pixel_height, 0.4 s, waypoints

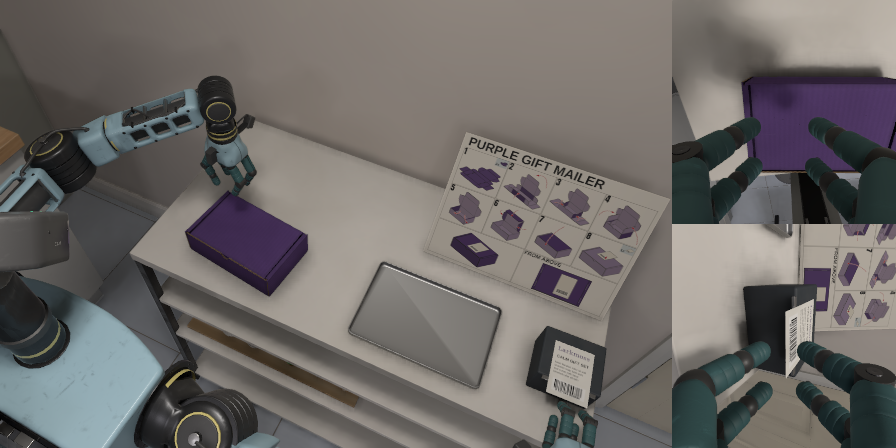R 449 938 284, 37 40 84, 16 -92 37, 20, tips 19 -18 131, 19 18 131, -19 18 131, -19 -18 131. L -200 853 763, -1 100 0, 84 0 -55, 36, tips 19 26 131, 19 -26 131, -19 -26 131, -19 26 131. Base. Camera 1029, 3 80 61, 100 -3 0

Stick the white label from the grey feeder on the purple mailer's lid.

R564411082503500499492t500504499i500493498m500493498r500507498 L230179177t500500500i500500500m500500500r500501500 B500500500
